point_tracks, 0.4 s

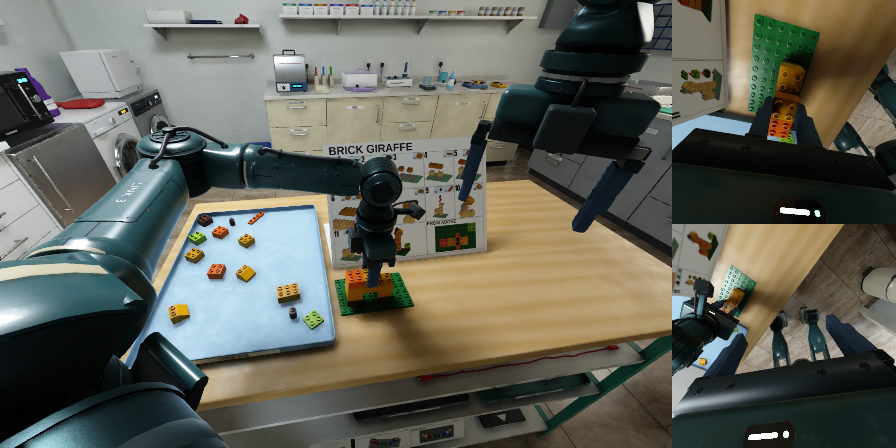R 218 -25 311, 0 81 59, 84 32 -43, 110. L 69 101 530, 0 80 60, 15 59 -79, 30. Base. Camera 480, 0 -81 -59
0: (573.0, 91.0, 0.240)
1: (461.1, 188.1, 0.339)
2: (587.5, 219.6, 0.283)
10: (374.0, 225.9, 0.458)
11: (372.1, 282.6, 0.510)
12: (365.8, 264.1, 0.550)
base: (0.000, 0.000, 0.000)

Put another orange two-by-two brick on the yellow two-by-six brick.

0: (572.7, 91.3, 0.240)
1: (461.1, 188.3, 0.340)
2: (587.3, 219.7, 0.283)
10: (373.5, 225.1, 0.457)
11: (372.6, 284.6, 0.504)
12: (364.6, 261.3, 0.554)
